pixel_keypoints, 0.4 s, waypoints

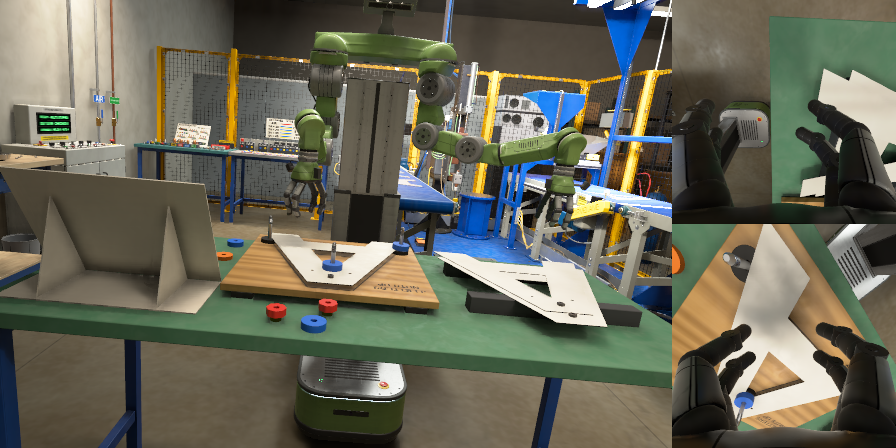R -94 -40 1345, -7 97 22, 67 -11 73, 71, tips 19 -44 146, 18 44 146, -18 44 146, -18 -44 146. L 706 -9 1441, -9 97 21, -1 21 -98, 102, tips 17 35 151, 18 -83 142, -18 -83 142, -18 23 147. Base. Camera 402, 8 -97 -21

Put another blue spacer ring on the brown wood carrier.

R424417526411477521434473529t500500500i500500500m500500500r500500500 L723440500723499503708489497t500500500i500500500m500500500r500500500 B500500500
